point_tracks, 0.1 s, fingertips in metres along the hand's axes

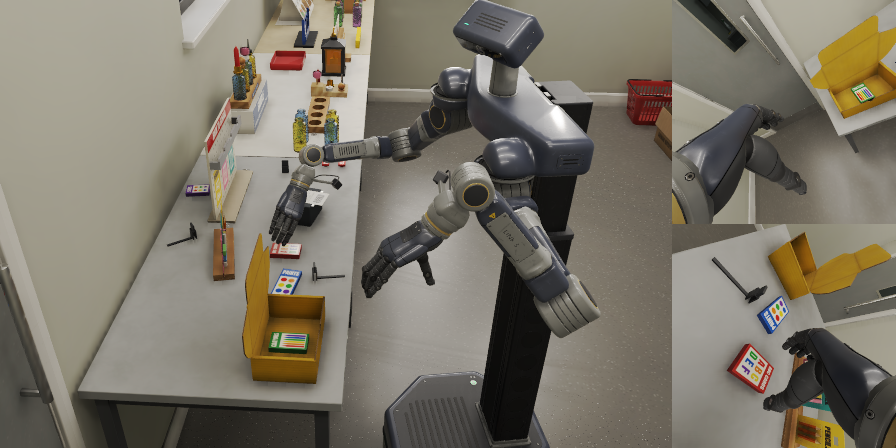R -150 23 1970, -40 75 53, -8 55 -83, 84, tips 15 -3 124, 21 96 125, 4 96 126, -12 97 122, -27 93 108. L 118 108 1245, 1 84 55, 100 -6 8, 96, tips 15 12 123, 21 -106 124, 4 -106 125, -13 -107 122, -28 -104 102. Base. Camera 1172, -1 -84 -55
0: (299.3, 199.7, 1.906)
1: (286.5, 221.2, 2.013)
2: (281.6, 240.9, 1.926)
3 thumb: (0.015, -0.003, 0.124)
4 index: (0.021, 0.096, 0.125)
5 middle: (0.004, 0.096, 0.126)
6 ring: (-0.012, 0.097, 0.122)
7 little: (-0.027, 0.093, 0.108)
10: (401.2, 227.4, 1.179)
11: (428.8, 278.9, 1.250)
12: (367.4, 283.0, 1.241)
13 thumb: (0.015, 0.012, 0.123)
14 index: (0.021, -0.106, 0.124)
15 middle: (0.004, -0.106, 0.125)
16 ring: (-0.013, -0.107, 0.122)
17 little: (-0.028, -0.104, 0.102)
base: (0.000, 0.000, 0.000)

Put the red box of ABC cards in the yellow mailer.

0: (299.6, 206.4, 1.918)
1: (286.8, 228.2, 2.021)
2: (282.3, 246.6, 1.941)
3 thumb: (0.015, 0.002, 0.125)
4 index: (0.021, 0.092, 0.126)
5 middle: (0.004, 0.094, 0.126)
6 ring: (-0.012, 0.091, 0.122)
7 little: (-0.027, 0.091, 0.109)
10: (401.3, 227.4, 1.179)
11: (428.8, 278.9, 1.250)
12: (367.4, 283.1, 1.241)
